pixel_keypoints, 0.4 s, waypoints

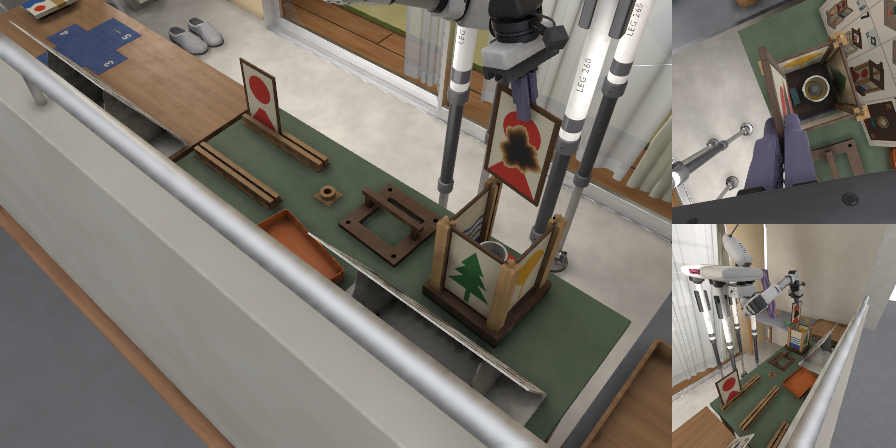R 295 -175 955, 26 80 53, -79 50 -36, 4. Base. Camera 1060, -5 -64 -76

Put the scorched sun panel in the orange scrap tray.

R592210521605324509593328517 B500500500
